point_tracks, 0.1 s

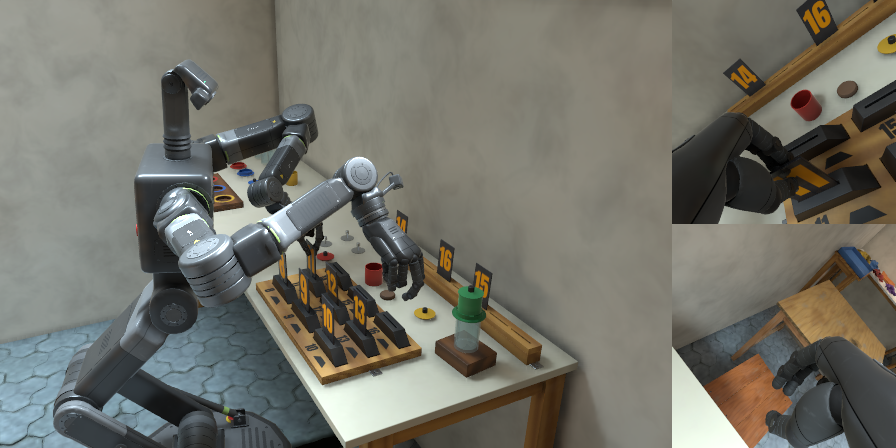R 121 121 1128, 1 92 40, 72 27 -64, 23, tips 15 28 124, 23 65 125, 7 66 126, -10 40 66, -22 39 59. L -68 72 1654, 8 90 42, -87 27 -42, 0, tips 15 -39 124, 24 -51 126, 6 -53 125, -10 -43 56, -22 -42 51. Base. Camera 850, -1 -92 -40
0: (401.8, 228.9, 1.080)
1: (390.8, 283.6, 1.141)
2: (408.6, 291.3, 1.114)
3: (0.015, 0.028, 0.124)
4: (0.023, 0.065, 0.125)
5: (0.007, 0.066, 0.126)
6: (-0.010, 0.040, 0.066)
7: (-0.022, 0.039, 0.059)
10: (306.1, 209.5, 1.603)
11: (307.0, 250.4, 1.650)
12: (313.5, 248.3, 1.658)
13: (0.015, -0.039, 0.124)
14: (0.024, -0.051, 0.126)
15: (0.006, -0.053, 0.125)
16: (-0.010, -0.043, 0.056)
17: (-0.022, -0.042, 0.051)
base: (0.000, 0.000, 0.000)

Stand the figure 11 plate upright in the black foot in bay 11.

0: (401.9, 228.9, 1.080)
1: (390.8, 283.6, 1.141)
2: (408.7, 291.3, 1.114)
3: (0.015, 0.027, 0.124)
6: (-0.010, 0.040, 0.065)
7: (-0.021, 0.039, 0.059)
10: (306.1, 209.7, 1.603)
11: (307.0, 250.6, 1.649)
12: (313.5, 248.6, 1.658)
13: (0.015, -0.037, 0.124)
14: (0.024, -0.053, 0.126)
15: (0.006, -0.054, 0.125)
17: (-0.021, -0.041, 0.052)
